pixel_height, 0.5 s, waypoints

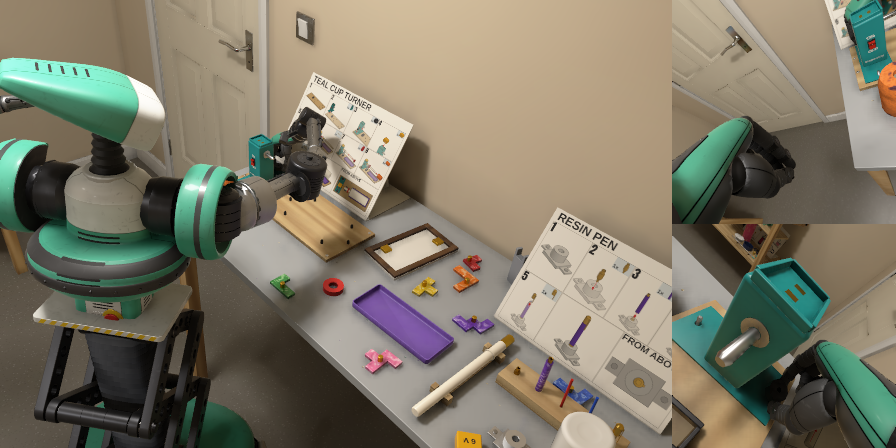R -110 1035 1637, -1 100 2, -80 -2 60, 10, tips 17 30 124, 16 66 125, 6 45 70, -10 42 61, -21 41 55. L -502 884 1479, 0 100 1, -36 1 -93, 0, tips 14 -44 124, 21 -54 126, 4 -53 125, -13 -51 122, -27 -53 109. Base. Camera 1068, 4 61 79, 100 -6 0

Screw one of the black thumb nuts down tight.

R279164033500500500507t492496500i507503500m500500499r500500500l501500499 L132141184t501497500i500503499m500501499r500500500l500500500 B500500500
